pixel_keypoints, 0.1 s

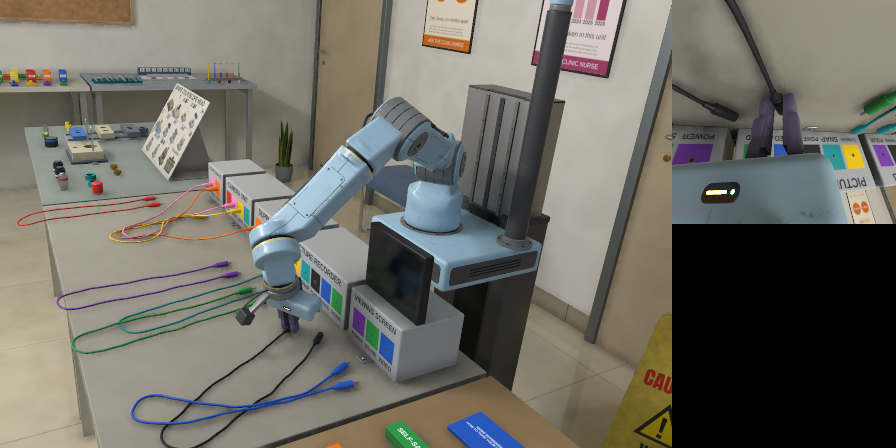R -96 199 1152, 7 82 56, -85 -25 47, 11. Base. Camera 630, 7 -93 -37

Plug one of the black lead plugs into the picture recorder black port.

R445573498456645500448639496 B500500500
